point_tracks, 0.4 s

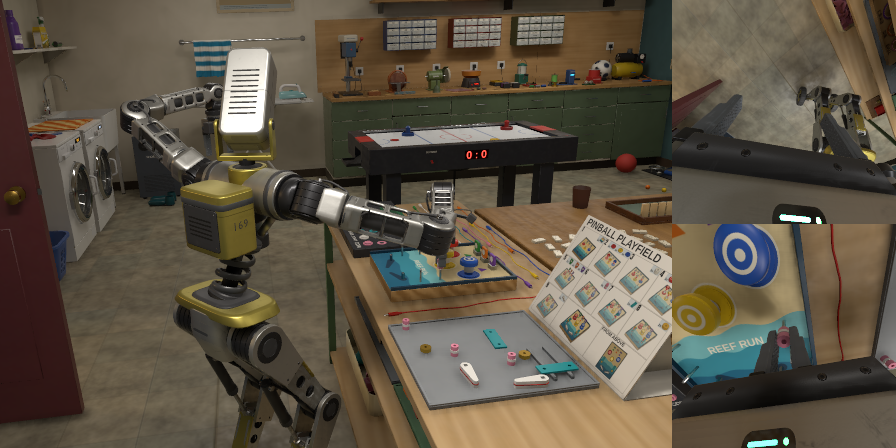R 306 109 1683, 3 95 32, 14 31 -94, 16. L -401 -241 1981, 3 95 32, 75 19 -63, 110. Base. Camera 748, -3 -95 -32
0: (440.6, 221.6, 1.644)
1: (437.7, 258.1, 1.700)
2: (441.6, 262.7, 1.666)
10: (215.3, 118.2, 1.943)
11: (230.8, 155.3, 1.940)
12: (207.1, 151.2, 2.022)
base: (0.000, 0.000, 0.000)

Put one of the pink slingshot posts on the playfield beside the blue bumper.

0: (440.4, 230.1, 1.652)
1: (437.9, 266.6, 1.705)
2: (441.0, 270.5, 1.677)
